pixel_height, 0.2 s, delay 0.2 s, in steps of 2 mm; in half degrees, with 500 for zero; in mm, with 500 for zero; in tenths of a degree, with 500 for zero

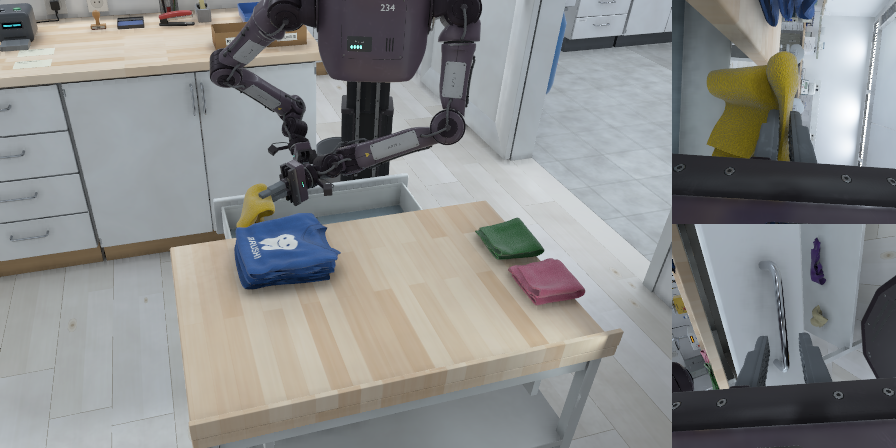R -68 988 1661, 25 50 -83, -14 86 48, 30. L -173 865 1381, -78 12 -61, -12 -99 -4, 9. Base. Camera 1713, 1 56 83, 100 -2 0

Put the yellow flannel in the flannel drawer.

R308183363 L261207408501500497495 B500500500
